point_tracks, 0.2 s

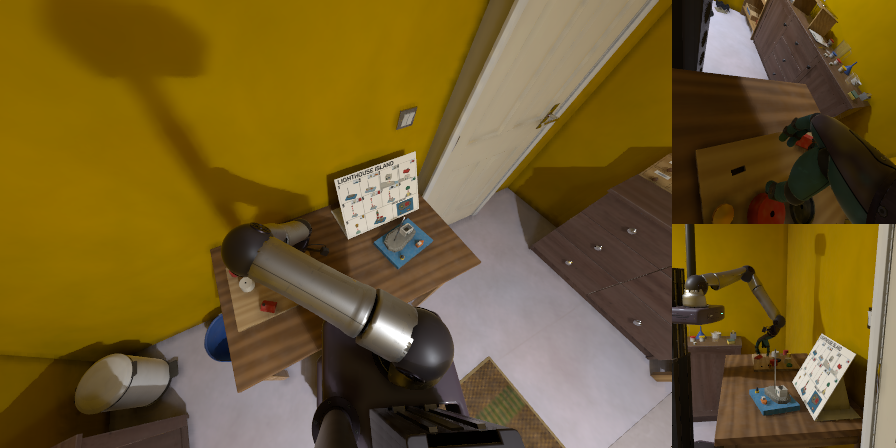R -150 227 887, -1 56 83, -36 77 -52, 59, tips 15 9 124, 24 84 125, 6 84 125, -10 40 66, -21 39 59. Base. Camera 1751, 0 -56 -83
0: (291.7, 269.5, 0.787)
1: (300.8, 272.5, 0.907)
2: (291.6, 291.1, 0.866)
3: (0.015, 0.009, 0.124)
4: (0.024, 0.084, 0.125)
5: (0.006, 0.084, 0.125)
6: (-0.010, 0.040, 0.066)
7: (-0.021, 0.039, 0.059)
base: (0.000, 0.000, 0.000)

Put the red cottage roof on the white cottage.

0: (271.9, 282.8, 0.769)
1: (282.8, 283.7, 0.891)
2: (274.9, 304.1, 0.847)
6: (-0.010, 0.041, 0.066)
